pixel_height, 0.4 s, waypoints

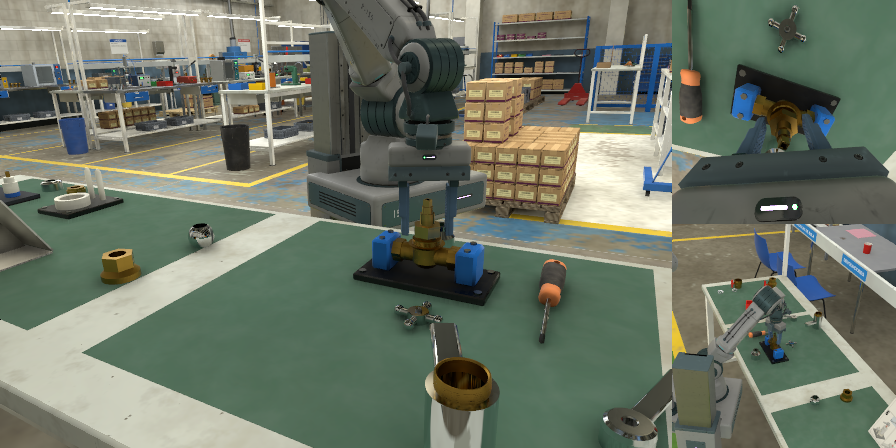R 125 239 684, 0 100 0, -99 0 12, 52. Base. Camera 325, -1 32 95, 100 4 0

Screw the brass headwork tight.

R426225086500501500474 B500500500
